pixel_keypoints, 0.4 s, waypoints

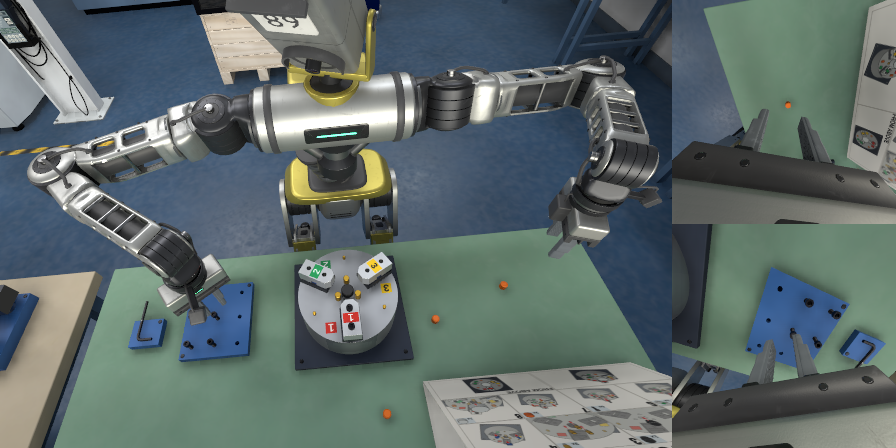R -256 168 708, 6 58 81, -76 55 -34, 25. L 424 34 657, 6 58 81, -28 79 -55, 42. Base. Camera 757, -6 -58 -81

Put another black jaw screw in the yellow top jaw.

R349588538381613535364636531 L751466500718545500716506500 B500500500
